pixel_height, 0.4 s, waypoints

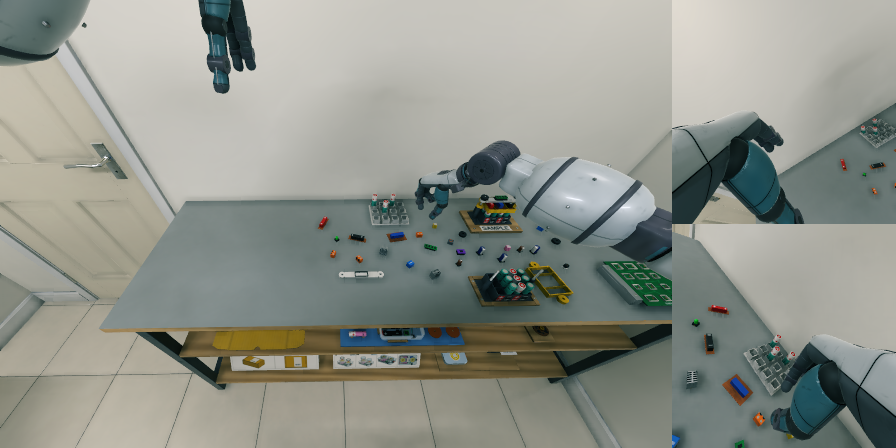R 296 512 593, 2 100 0, -47 1 88, 16, tips 21 33 154, 23 84 155, 9 55 93. L -168 94 465, -1 100 0, 2 0 -100, 119, tips 21 14 152, 30 -130 154, 6 -130 154. Base. Camera 646, 0 70 72, 100 0 0

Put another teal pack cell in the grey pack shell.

R387191113500471502501t500500500i500500500m500500500 L233067553500500500500 B500500500
